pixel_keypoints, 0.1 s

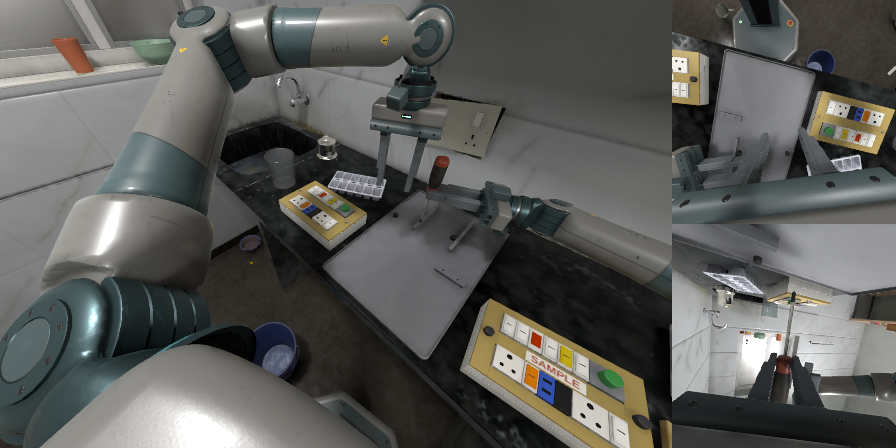R 250 -86 580, -92 -28 28, -39 65 -65, 27. L 134 -97 516, 0 71 71, -92 -28 28, 54. Base. Camera 1387, 0 -70 -71

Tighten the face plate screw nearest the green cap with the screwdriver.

R647467500596444494595455505 L604364460569437469603448468 B500500500
